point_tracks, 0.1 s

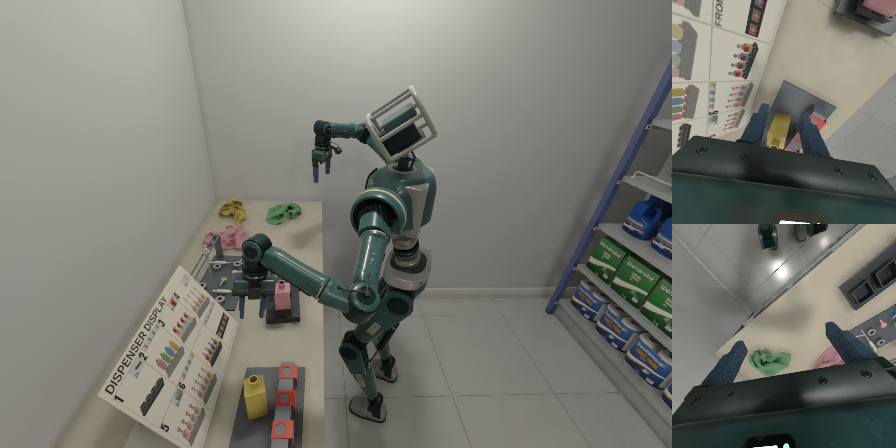R -63 -217 1422, -4 87 50, -39 45 -80, 110. L -238 252 896, -16 92 36, 95 5 30, 42. Base. Camera 883, 4 -87 -50
0: (321.4, 148.2, 1.362)
1: (326.9, 170.0, 1.474)
2: (314.5, 179.4, 1.370)
10: (253.7, 275.6, 0.852)
11: (261.9, 311.6, 0.905)
12: (239.3, 312.3, 0.887)
base: (0.000, 0.000, 0.000)

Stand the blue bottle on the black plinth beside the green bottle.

0: (321.4, 148.3, 1.362)
1: (326.9, 170.1, 1.474)
2: (314.5, 179.5, 1.370)
10: (253.1, 286.4, 0.818)
11: (259.9, 321.5, 0.877)
12: (237.8, 327.1, 0.841)
